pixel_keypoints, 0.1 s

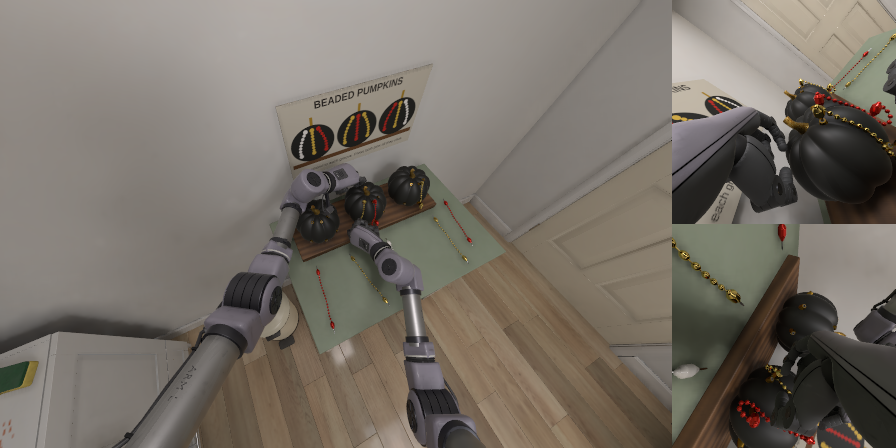R 99 5 776, 21 -59 78, -98 -12 17, 11, tips 15 28 109, 22 65 110, 5 44 74, -11 40 66, -27 38 60. L 54 -130 789, 18 8 98, -85 52 11, 11, tips 15 -28 108, 23 -65 110, 5 -43 74, -11 -40 66, -27 -38 59. Base. Head 0 60. Camera 1592, 0 -50 -87

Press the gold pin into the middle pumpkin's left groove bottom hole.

R523533500531501504525500502t500500500i500500500m500500500r500500500l500500500 L510432510510451509519441507t500501500i500500500m500500500r500500500l500500500 B500500500
